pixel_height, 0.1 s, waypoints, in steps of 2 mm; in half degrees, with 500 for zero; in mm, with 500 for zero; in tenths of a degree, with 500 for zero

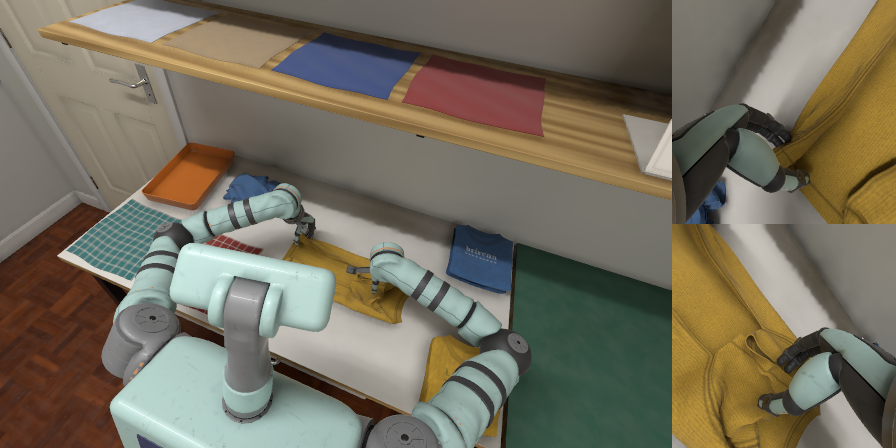R 151 803 518, -4 99 -16, 27 16 95, 40, tips 13 13 105, 18 65 105, 3 66 105. L -61 807 673, -13 98 -18, -56 -22 -79, 40, tips 13 -13 105, 18 -66 105, 4 -66 105. Base. Camera 1641, 4 74 67, 100 -5 0

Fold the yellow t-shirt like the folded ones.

R374284420502502499500t500500500i500500500m500501500 L301239417501499500501t500501500i500499500m499499500 B500500500
